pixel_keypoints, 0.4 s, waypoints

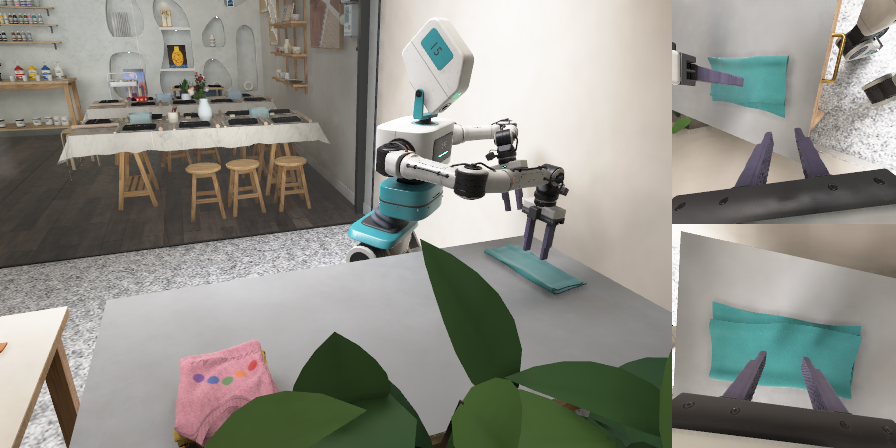R 653 89 1448, 0 92 39, 37 36 -86, 61. L 657 -62 1633, 13 99 -2, -58 9 81, 38. Base. Camera 1478, 0 -92 -38

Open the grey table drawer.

R699505513685548512703563513 L671426500
